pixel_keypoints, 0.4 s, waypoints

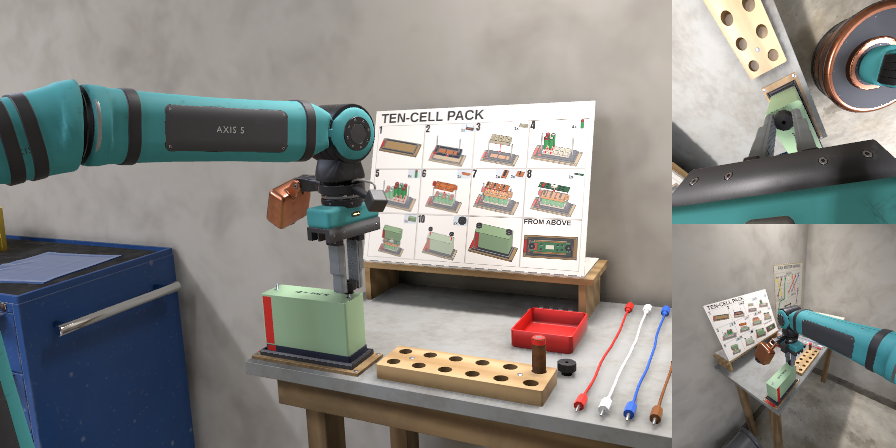R 18 88 1042, 7 98 18, -69 18 -70, 24. Base. Camera 412, -7 -98 -19

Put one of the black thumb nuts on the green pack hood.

R506472500519585497504593504 B500500500
